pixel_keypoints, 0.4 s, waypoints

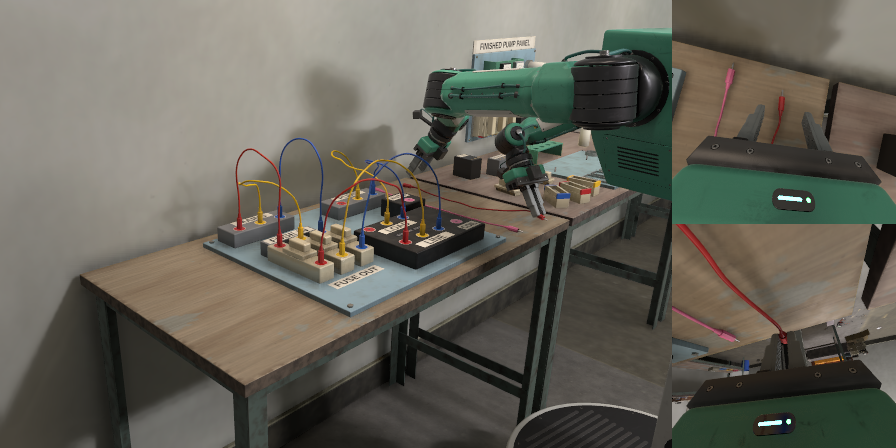R 527 -32 1669, 28 94 -20, 86 -15 48, 11. L 244 -168 1939, -42 66 62, 66 -25 71, 56. Base. Camera 558, 2 -94 -34

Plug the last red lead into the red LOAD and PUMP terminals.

R689396478694465498699463496 L607389496585411501571417501 B500500500
